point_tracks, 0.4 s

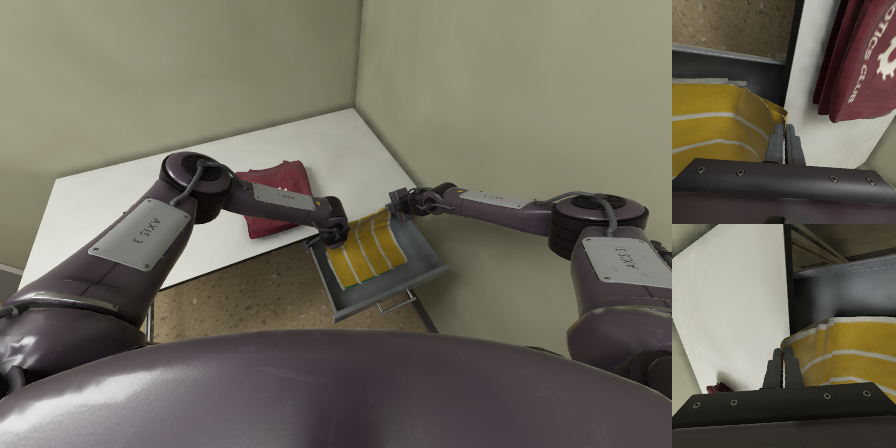R 206 -66 869, -23 -1 97, 32 94 9, 3. L -28 22 814, -10 0 99, -41 -91 -4, 3. Base. Head 0 57. Camera 1566, 0 -54 -84
0: (404.8, 203.7, 0.752)
1: (387.3, 203.2, 0.868)
2: (389.1, 208.7, 0.870)
10: (329.8, 230.2, 0.695)
11: (325.9, 226.3, 0.813)
12: (328.5, 231.9, 0.814)
base: (0.000, 0.000, 0.000)
head: (0.001, 1.001)

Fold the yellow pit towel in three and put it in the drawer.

0: (406.0, 208.6, 0.755)
1: (388.6, 207.9, 0.871)
2: (390.7, 214.1, 0.873)
10: (331.7, 235.3, 0.698)
11: (327.7, 231.1, 0.817)
12: (330.4, 237.2, 0.818)
